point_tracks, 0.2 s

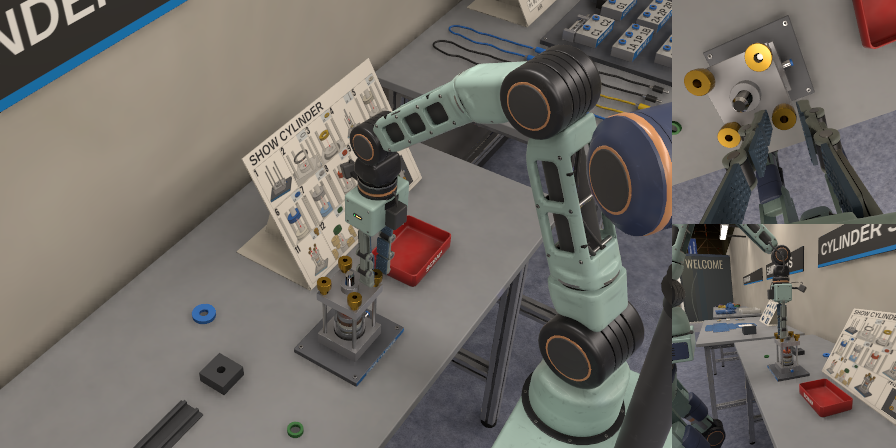R 68 77 1550, 1 74 67, 66 -51 55, 31. Camera 1289, -1 -74 -67
0: (375.5, 215.6, 1.470)
1: (364.8, 275.2, 1.536)
2: (383.5, 259.6, 1.564)

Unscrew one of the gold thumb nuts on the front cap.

0: (375.0, 215.8, 1.469)
1: (360.6, 271.2, 1.544)
2: (387.8, 263.5, 1.556)
